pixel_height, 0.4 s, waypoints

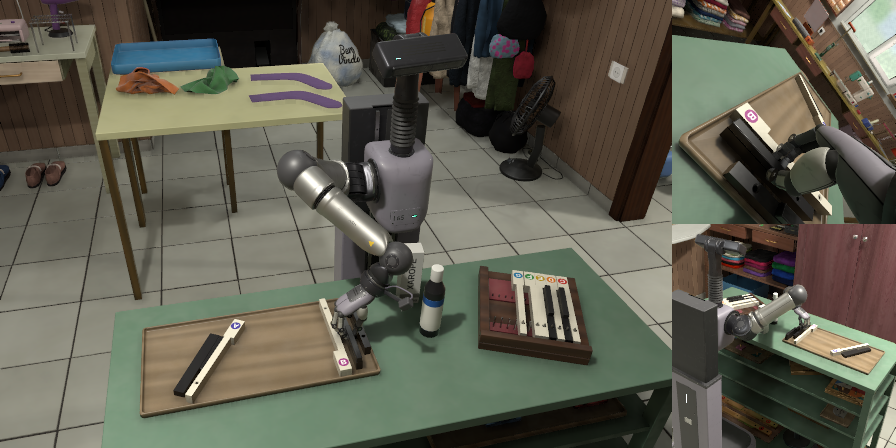R 45 903 935, 0 100 0, -97 0 -24, 8, tips 13 30 104, 20 50 105, 5 50 105, -9 34 53. Base. Camera 945, 1 55 83, 100 -2 0

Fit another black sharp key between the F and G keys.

R349320074500500500492t502515495i498492497m499493496r500500497
